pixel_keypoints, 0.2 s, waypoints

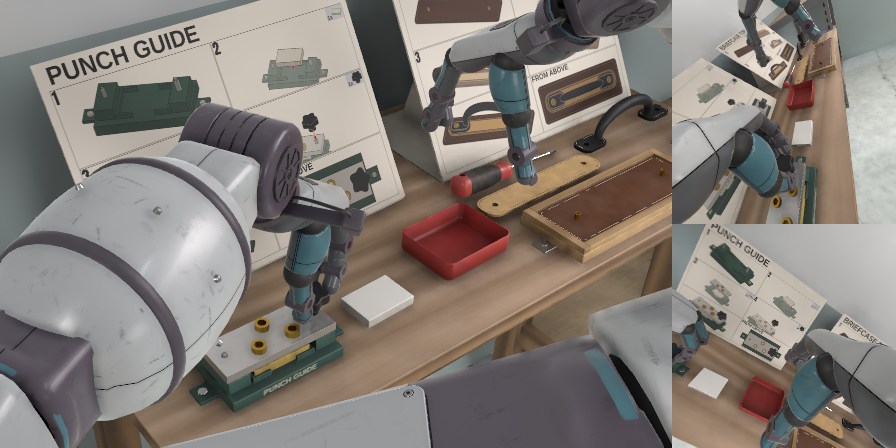R 160 -92 994, -2 81 59, -60 -48 64, 119, tips 21 -14 152, 30 130 154, 6 130 155. L -25 69 939, -2 81 58, -33 54 -77, 30, tips 21 -32 154, 34 -82 155, 9 -83 155. Camera 1442, 2 -81 -59

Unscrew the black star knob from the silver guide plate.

R654227500 L476456500470611506481582494t500497499i500504500m500502500
